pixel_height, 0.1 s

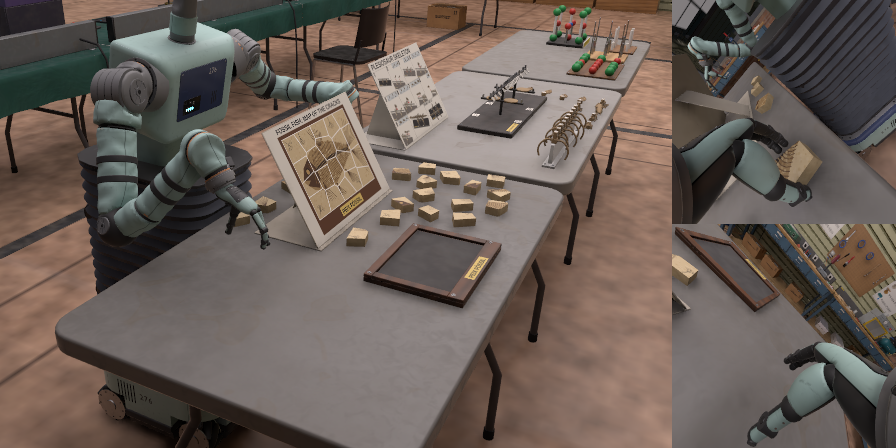R -175 665 1304, 0 100 0, 84 0 -54, 81, tips 13 -10 103, 18 89 104, 3 90 105. L -16 744 1997, 0 100 0, 43 0 90, 56, tips 13 -5 105, 18 -74 106, 3 -73 105. Base. Camera 771, 1 44 90, 100 -2 0

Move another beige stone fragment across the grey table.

R246235106t500500500i500500500 L325158023500500500482t500490500i500511500m500512500 B500500500
